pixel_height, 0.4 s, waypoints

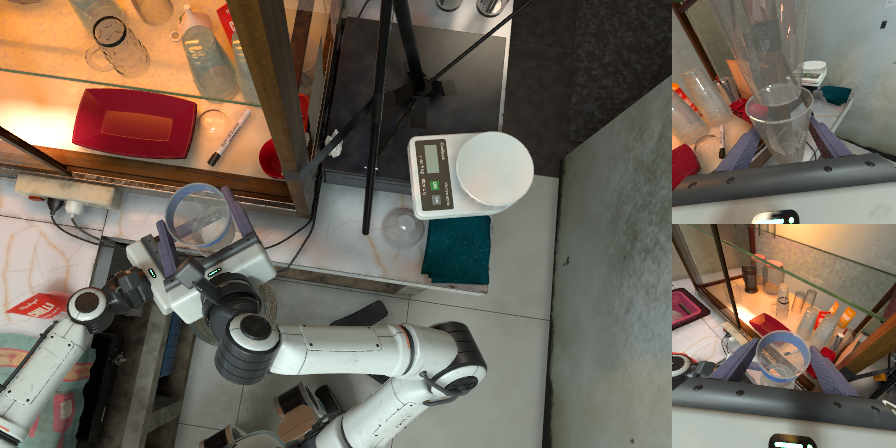R -203 732 169, -40 56 72, 87 0 49, 93. L -199 935 171, 76 37 54, 58 0 -82, 82. Camera 1136, 0 98 20, 100 0 0

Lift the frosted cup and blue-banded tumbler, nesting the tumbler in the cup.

R206221346500500500498 L228236201500500500498
